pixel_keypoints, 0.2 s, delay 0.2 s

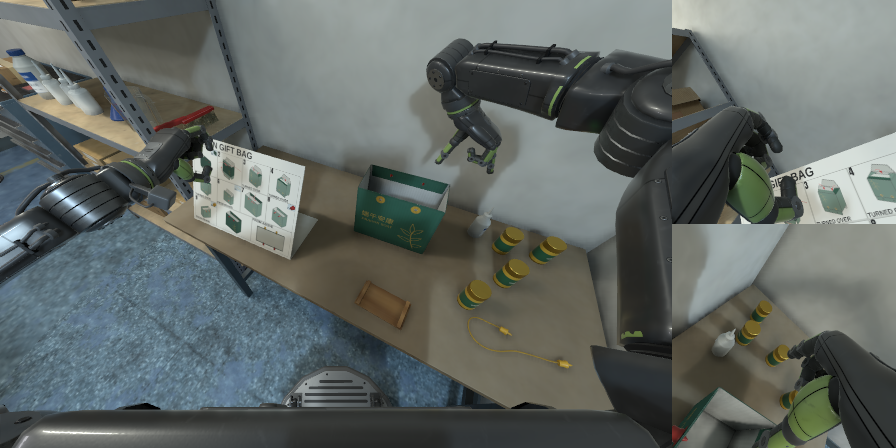R 313 -144 544, 0 65 76, 94 26 -22, 71, tips 15 -12 123, 15 105 124, 6 43 77, -10 40 68, -21 38 63. L -269 -140 488, 26 -5 96, -11 99 8, 17, tips 17 -25 106, 17 -69 108, 6 -44 74, -10 -40 66, -21 -39 60. Base. Head 0 50. Camera 1411, 0 -64 -77

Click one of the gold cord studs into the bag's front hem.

R653335500606405501649417499t500500500i500500500m500500497r500500498l500501497 L319378499376417500377388499t500500500i501500500m500500499r500500500l500500500 B501506484 E500500
